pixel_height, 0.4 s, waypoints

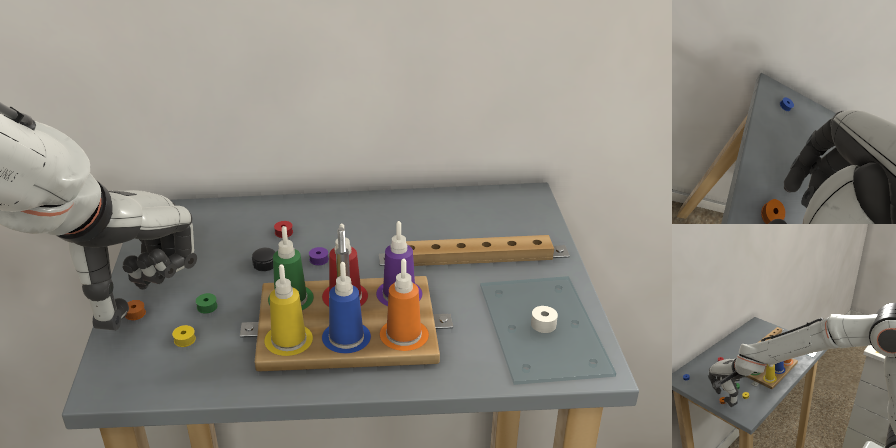R -268 609 763, 0 100 1, 28 -1 96, 18, tips 24 39 155, 24 95 156, 9 62 106, -14 57 93, -30 55 84. Camera 627, -3 55 83, 100 5 0

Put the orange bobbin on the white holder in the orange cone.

R138315000500500500501t500500500i500499500m500499500r500500500l500500500
